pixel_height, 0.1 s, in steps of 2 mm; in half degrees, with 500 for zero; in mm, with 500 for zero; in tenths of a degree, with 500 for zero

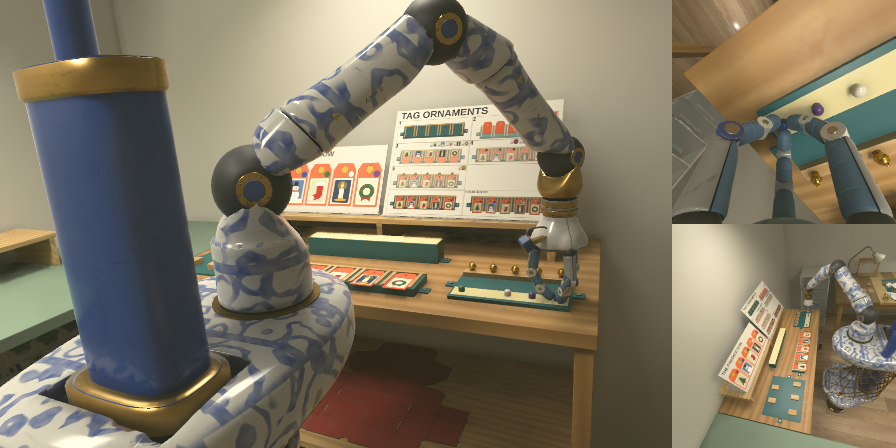R 373 376 845, -1 100 -1, -5 1 100, 9, tips 0 -13 146, 10 6 146, -11 6 146. Base. Camera 1248, -2 24 97, 100 9 0

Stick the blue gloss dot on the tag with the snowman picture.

R556290439500500500491t500505498i495497497m506496497 B500500500
